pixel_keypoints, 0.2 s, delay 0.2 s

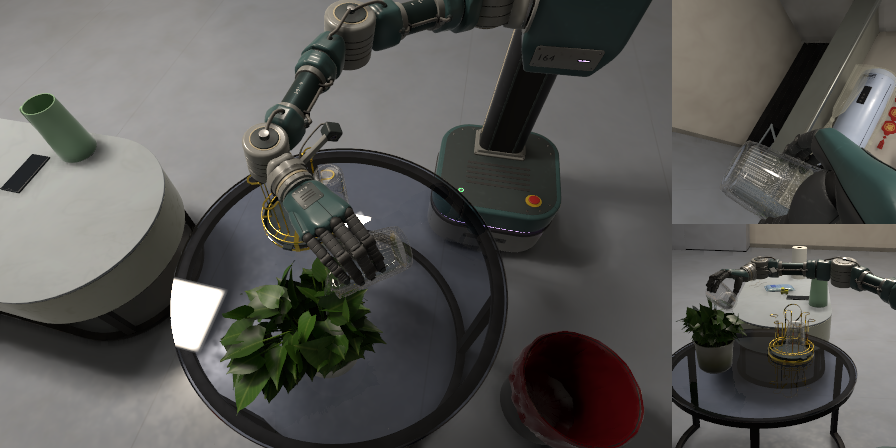R 40 51 548, 54 80 26, 28 12 -95, 66, tips 16 4 124, 21 85 125, 4 86 125, -12 86 122, -27 89 108. Camera 808, -7 -55 -83

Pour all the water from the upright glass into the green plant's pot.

R479450497519544484534562507t501545491i499477497m500487498r500493499l500499500
